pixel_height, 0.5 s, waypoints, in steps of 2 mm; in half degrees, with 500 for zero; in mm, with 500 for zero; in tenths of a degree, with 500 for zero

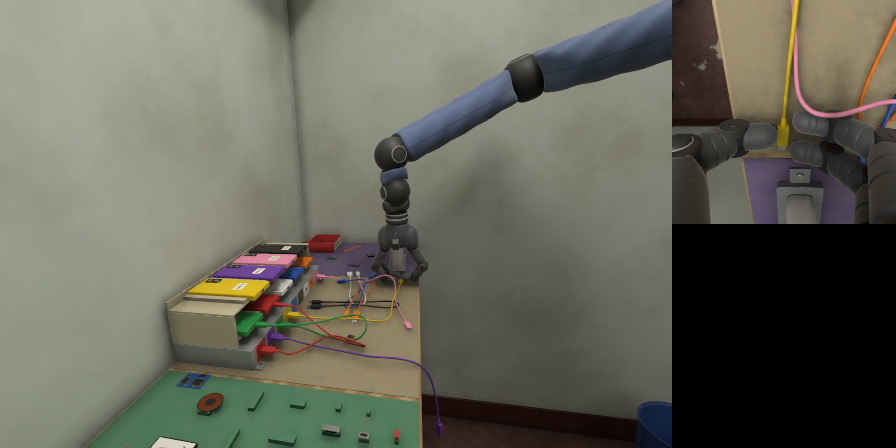R 164 388 883, 5 100 6, -95 3 31, 11, tips 0 -17 157, 15 17 159, -15 17 159. Base. Camera 1200, -1 23 97, 100 5 0

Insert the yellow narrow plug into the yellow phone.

R400283401500500500504t500497502i500502502m500502501 B500500500
